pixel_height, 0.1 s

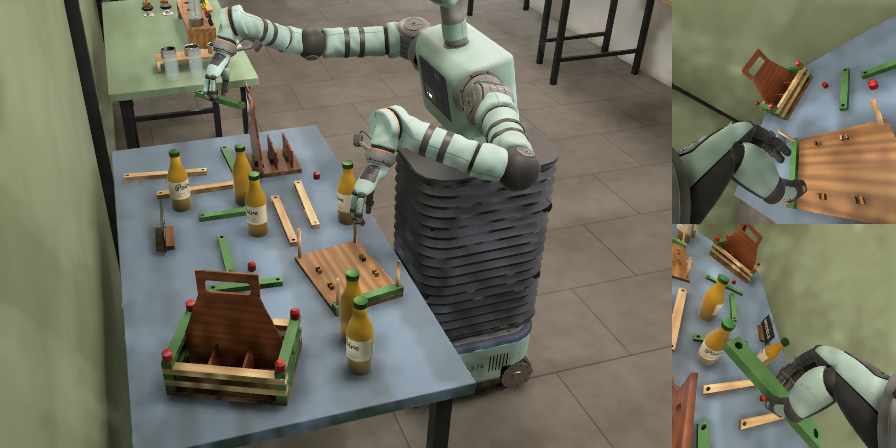R -317 779 1832, 0 100 0, -55 0 -83, 15, tips 13 25 104, 18 52 105, 3 52 105. L 54 858 1366, 0 100 0, 47 0 88, 34, tips 13 -16 104, 18 -63 106, 3 -63 105. Base. Camera 1019, 0 54 84, 100 1 0

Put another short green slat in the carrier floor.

R218096240500500500485t501515495i499492497m500495498 L362214161500500500501t500501500i500500500m500500500 B500499502
